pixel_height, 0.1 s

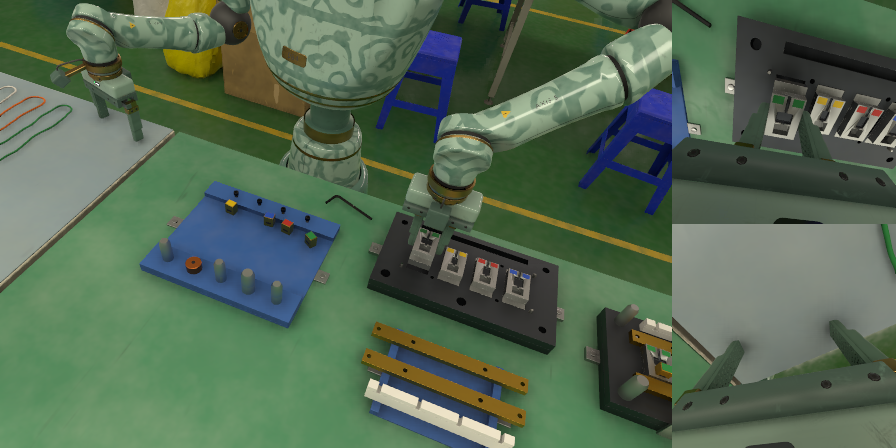R -411 630 851, 0 100 0, -80 0 60, 110. L 219 575 516, 0 100 1, 94 0 -35, 38. Base. Camera 644, 8 73 68, 99 -11 0

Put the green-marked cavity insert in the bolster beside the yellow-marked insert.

R119122014 L426240068500500500462 B500500500
